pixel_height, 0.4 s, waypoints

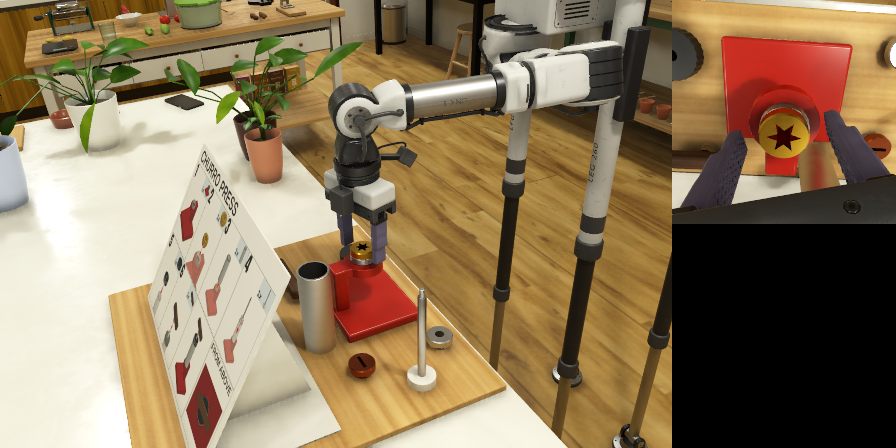R 5 515 795, 1 100 0, 64 0 -77, 65. Base. Camera 648, -4 51 86, 100 7 0

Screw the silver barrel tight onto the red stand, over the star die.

R355230168500485500506
